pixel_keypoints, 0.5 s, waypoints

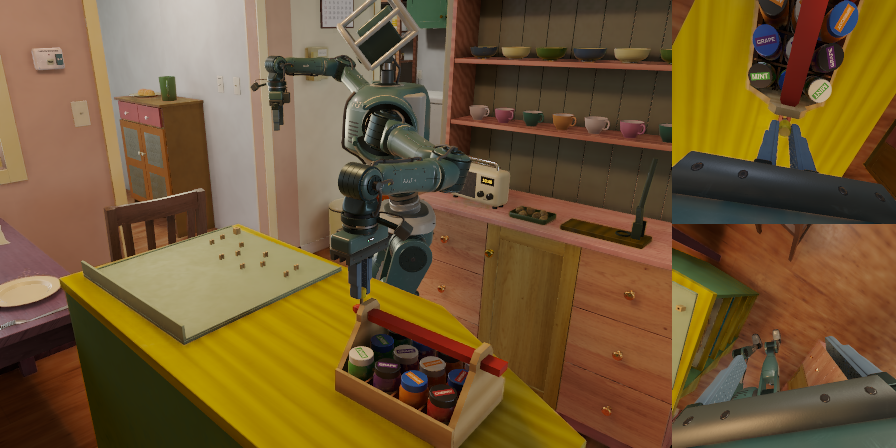R -209 -364 1939, 1 94 34, 2 -34 94, 110. L 45 122 992, 2 94 35, -67 27 -69, 15. Base. Camera 624, -1 -94 -34

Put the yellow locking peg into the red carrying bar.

R441300500 L523516505518609507528601502 B500500500
